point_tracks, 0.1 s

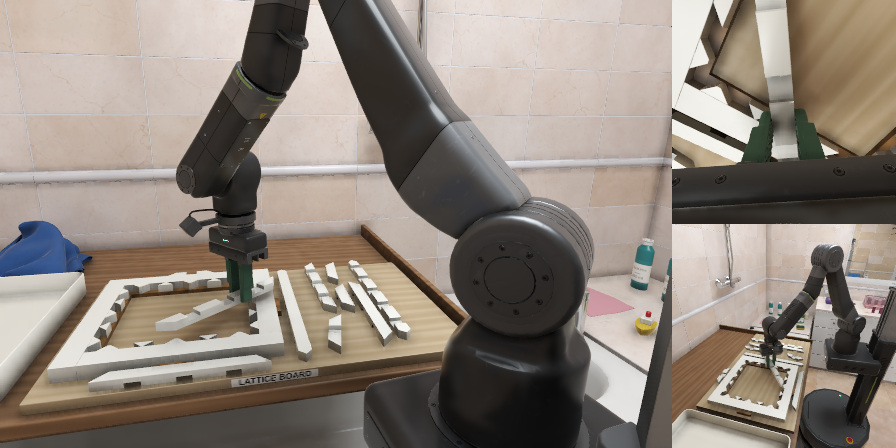R -176 127 794, 0 97 25, -77 -16 62, 21. Base. Camera 1201, 1 -97 -26
0: (235.8, 229.1, 0.764)
1: (246.7, 294.6, 0.782)
2: (232.7, 288.8, 0.807)
base: (0.000, 0.000, 0.000)

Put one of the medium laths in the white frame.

0: (222.6, 232.1, 0.759)
1: (230.5, 296.2, 0.785)
2: (223.0, 293.6, 0.795)
